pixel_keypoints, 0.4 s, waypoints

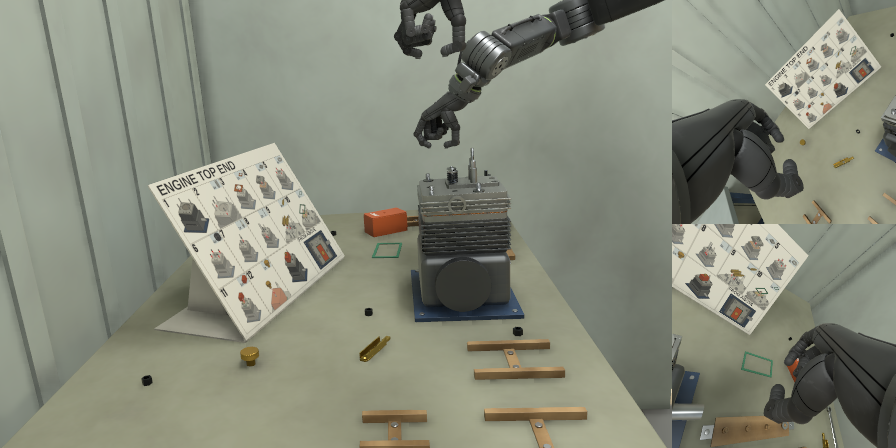R 206 -151 1193, 7 96 27, -83 -9 55, 15, tips 14 20 90, 14 59 92, 5 36 62, -8 34 55, -18 33 50. L 123 -212 763, 8 96 28, 90 5 -43, 14, tips 14 -21 91, 14 -58 91, 5 -37 63, -8 -33 56, -18 -33 50. Base. Camera 1184, -8 -96 -27

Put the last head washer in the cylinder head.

R609316587617400583604398586t500500500i500500500m500501499r500500500l500500500 L590121500608252499579255501t500500500i500500500m500500499r500500500l500500499 B500500500
